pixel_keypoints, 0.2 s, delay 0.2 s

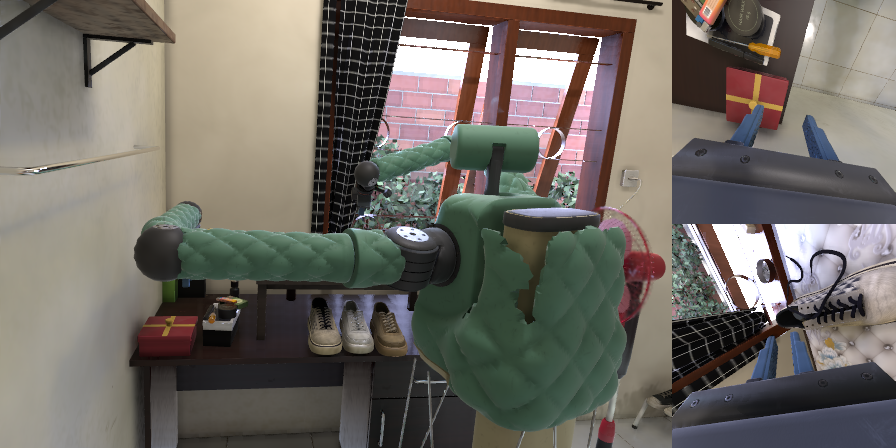R 96 -55 1773, -5 56 83, -4 83 -56, 20. L -470 177 1482, -6 98 19, 16 19 -97, 56. Base. Camera 1457, 6 -98 -19

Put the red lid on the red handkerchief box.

done
